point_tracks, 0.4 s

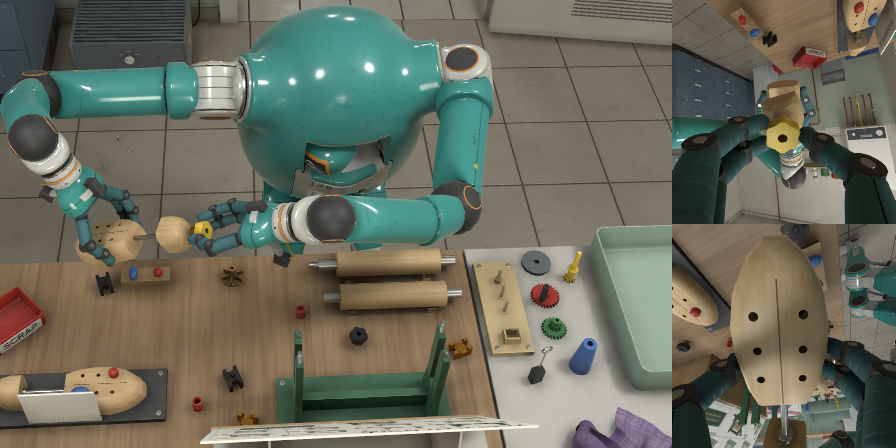R -369 23 1532, 42 67 62, 26 -74 63, 68, tips 0 -45 145, 12 42 146, -12 38 146. L -212 10 1445, -88 8 47, -34 60 -72, 26, tips 0 22 146, 12 -22 147, -12 -20 147. Base. Camera 1408, 5 -64 -77
0: (75.9, 187.8, 1.458)
1: (107.0, 256.5, 1.504)
2: (128.2, 217.7, 1.560)
3: (0.000, -0.045, 0.145)
4: (0.012, 0.042, 0.146)
5: (-0.012, 0.038, 0.146)
10: (265.7, 223.7, 1.388)
11: (196.4, 238.3, 1.428)
12: (209.1, 220.9, 1.461)
13: (0.000, 0.022, 0.146)
14: (0.012, -0.022, 0.147)
15: (-0.012, -0.020, 0.147)
base: (0.000, 0.000, 0.000)

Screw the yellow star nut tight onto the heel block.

0: (76.2, 187.0, 1.458)
1: (109.4, 252.3, 1.509)
2: (126.8, 220.1, 1.555)
3: (0.000, -0.014, 0.139)
4: (0.012, 0.018, 0.142)
5: (-0.012, 0.014, 0.141)
10: (265.1, 222.5, 1.388)
11: (196.4, 226.3, 1.432)
12: (207.9, 230.4, 1.458)
13: (0.000, 0.018, 0.145)
14: (0.012, -0.018, 0.146)
15: (-0.012, -0.016, 0.145)
